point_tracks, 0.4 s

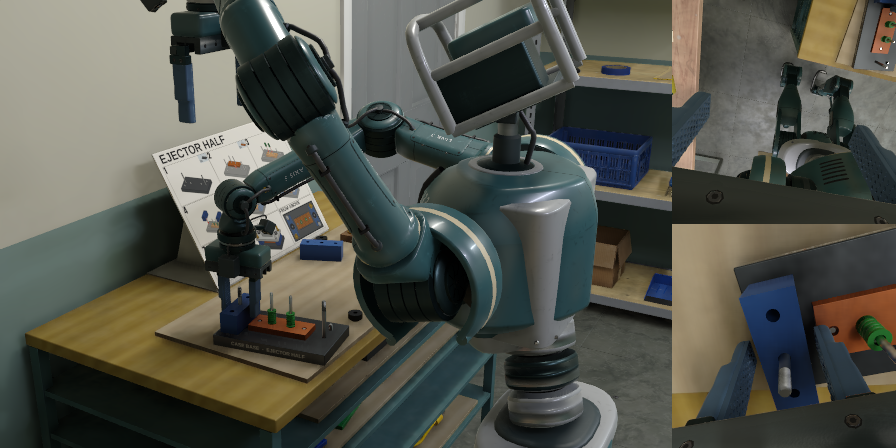R -175 153 1511, 0 94 34, 93 12 -34, 47. L -156 -156 1081, 0 94 34, 51 -29 81, 110. Base. Camera 713, 0 -94 -34
0: (236.6, 245.3, 1.470)
1: (223.0, 303.5, 1.523)
2: (255.8, 309.2, 1.500)
10: (211.2, 9.6, 1.041)
11: (245.6, 95.5, 1.134)
12: (183.5, 112.9, 1.029)
base: (0.000, 0.000, 0.000)

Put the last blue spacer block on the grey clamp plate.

0: (240.5, 222.8, 1.475)
1: (227.7, 281.0, 1.530)
2: (258.7, 287.6, 1.502)
10: (211.3, 9.7, 1.041)
11: (245.7, 95.6, 1.134)
12: (183.6, 113.0, 1.029)
